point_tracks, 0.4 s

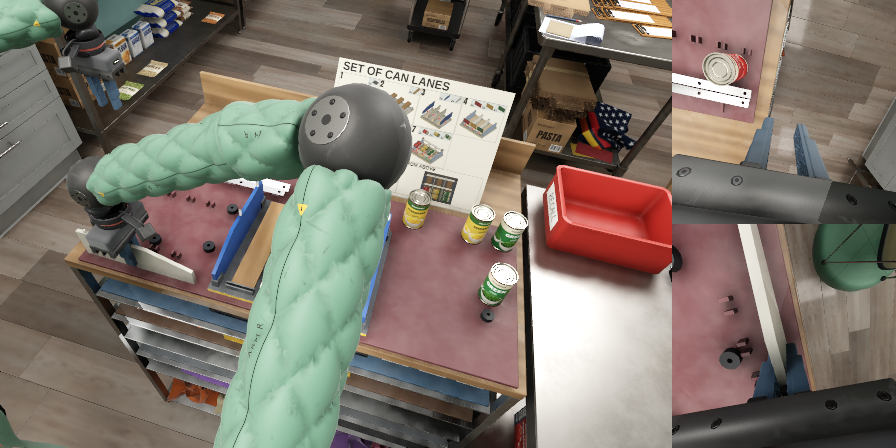R -417 68 857, -7 66 75, -28 71 -65, 8. L -513 -277 941, -7 66 75, -96 -25 13, 26. Camera 756, 7 -66 -75
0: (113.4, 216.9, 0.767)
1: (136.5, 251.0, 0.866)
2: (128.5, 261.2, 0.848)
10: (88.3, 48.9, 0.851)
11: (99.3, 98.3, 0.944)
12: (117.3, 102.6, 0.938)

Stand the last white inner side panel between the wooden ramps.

0: (119.9, 199.5, 0.736)
1: (141.8, 238.8, 0.831)
2: (135.1, 246.0, 0.818)
10: (88.6, 49.0, 0.852)
11: (99.5, 98.3, 0.945)
12: (117.5, 102.6, 0.939)
